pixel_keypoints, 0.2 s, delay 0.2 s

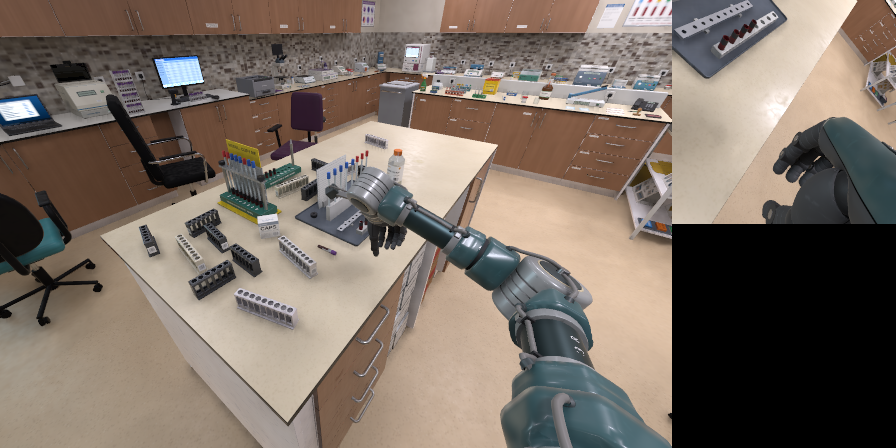R 114 60 700, 3 88 48, 53 -42 74, 26, tips 15 26 125, 21 67 125, 4 68 125, -12 69 122, -27 71 109. Base. Head -29 35. Camera 655, 0 -81 -58

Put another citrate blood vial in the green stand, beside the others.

R545470501540539505546528497t500500500m500500500r500500500l500500500 B530422526 E501499
